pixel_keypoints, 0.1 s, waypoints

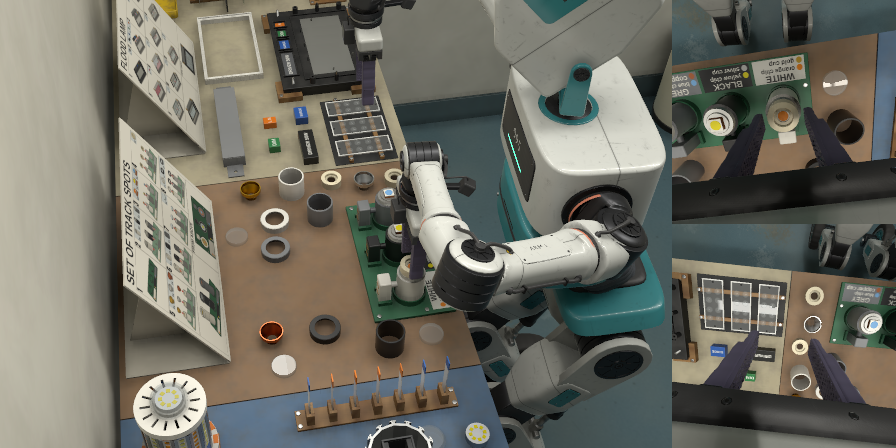R 60 -285 1895, 1 67 74, 13 74 -67, 69. L 143 67 1715, 0 67 74, 18 73 -66, 55. Base. Camera 1422, 0 -68 -74

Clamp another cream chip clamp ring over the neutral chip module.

R496317523495364520498401524 L596519418596612421586564423 B500500500
